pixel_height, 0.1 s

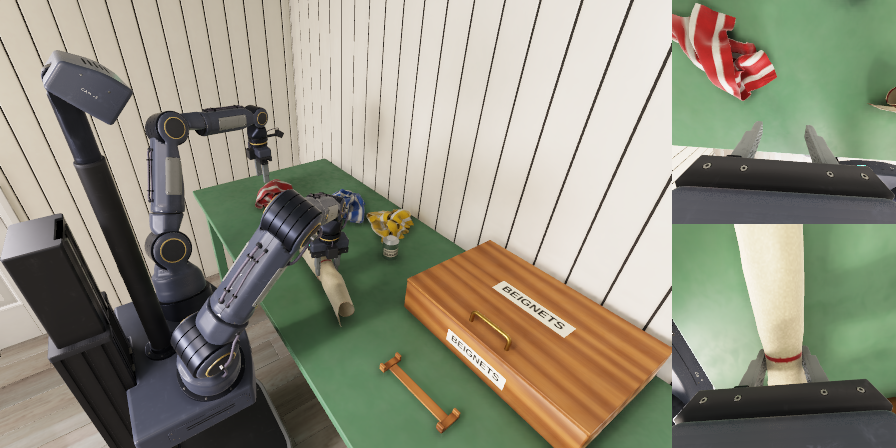R -33 723 855, -7 100 2, 95 6 32, 46. L -279 593 1246, 0 100 0, 53 0 -85, 60. Base. Camera 794, 0 55 84, 100 1 0

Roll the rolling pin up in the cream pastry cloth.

R327272072501517504492 L262175201 B500500500
